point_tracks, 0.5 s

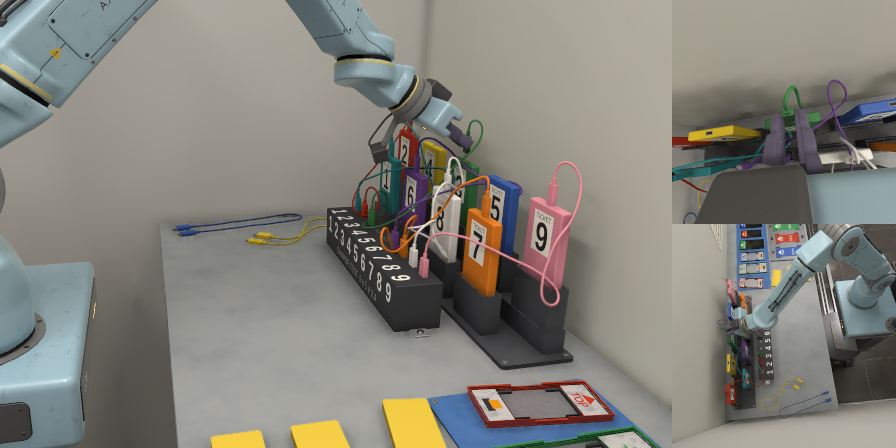R 187 -129 1038, 76 51 39, 27 30 -91, 11. Base. Camera 1212, 3 -95 -31
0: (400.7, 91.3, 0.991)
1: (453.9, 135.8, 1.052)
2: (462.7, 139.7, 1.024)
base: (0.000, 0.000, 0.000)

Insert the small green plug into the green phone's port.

0: (400.3, 110.2, 1.000)
1: (454.6, 153.9, 1.056)
2: (460.2, 156.7, 1.037)
